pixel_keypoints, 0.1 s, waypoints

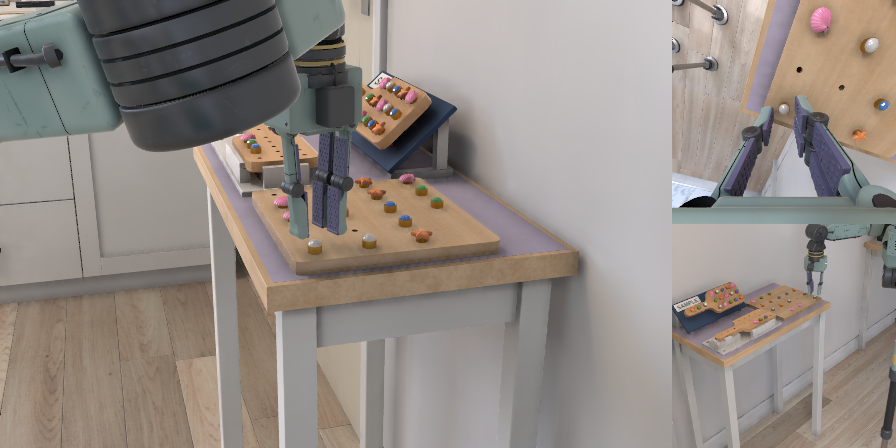R -21 -8 846, 1 94 34, 80 -21 57, 24. Camera 317, 0 -94 -34

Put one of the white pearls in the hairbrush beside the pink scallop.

R476333506460515506495502506
